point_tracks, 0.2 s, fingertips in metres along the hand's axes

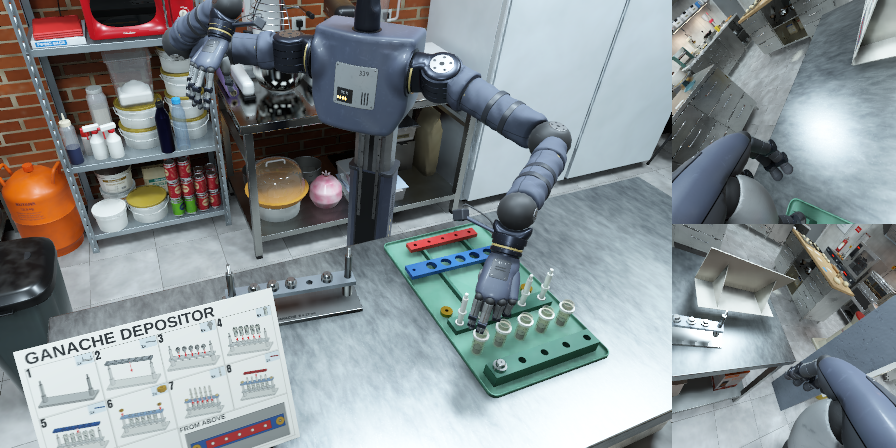R -299 -324 1262, -2 80 60, -40 55 -74, 96, tips 15 -12 123, 21 106 124, 4 106 125, -13 107 122, -28 104 102. L 288 184 1004, -3 80 61, 39 -55 74, 41, tips 15 -19 125, 24 -74 125, 7 -75 125, -10 -40 66, -21 -39 60. Base. Camera 914, 2 -80 -60
0: (210.8, 47.2, 1.190)
1: (229.6, 87.1, 1.305)
2: (203.2, 103.5, 1.220)
3 thumb: (0.015, -0.012, 0.123)
4 index: (0.021, 0.106, 0.124)
5 middle: (0.004, 0.106, 0.125)
6 ring: (-0.013, 0.107, 0.122)
7 little: (-0.028, 0.104, 0.102)
10: (491.3, 270.6, 0.931)
11: (481.0, 304.5, 1.026)
12: (475.7, 325.3, 0.981)
13 thumb: (0.015, -0.019, 0.125)
14 index: (0.024, -0.074, 0.125)
15 middle: (0.007, -0.075, 0.125)
16 ring: (-0.010, -0.040, 0.066)
17 little: (-0.021, -0.039, 0.060)
base: (0.000, 0.000, 0.000)

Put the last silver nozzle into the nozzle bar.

0: (210.7, 47.2, 1.190)
1: (229.5, 87.1, 1.305)
2: (203.1, 103.6, 1.220)
10: (515.1, 284.9, 0.927)
11: (502.7, 317.6, 1.022)
12: (498.2, 339.0, 0.977)
13 thumb: (0.015, -0.018, 0.124)
